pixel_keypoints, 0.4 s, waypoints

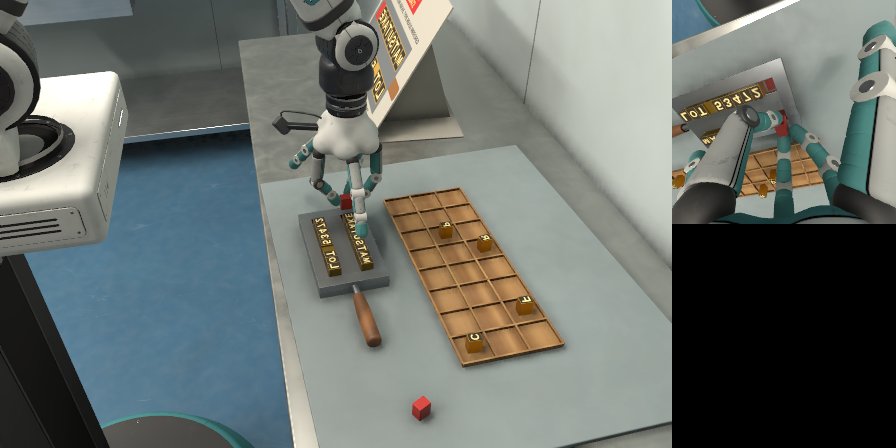R 15 -47 1014, 0 80 59, 87 -29 40, 16, tips 0 -16 146, 109 -35 133, 8 12 147, -10 14 147, -108 -35 133. Base. Camera 656, -4 -79 -61

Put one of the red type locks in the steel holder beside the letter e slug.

R510362503502466504518457503t500501499i500500500m500500500r501498499l499500499 B500500500
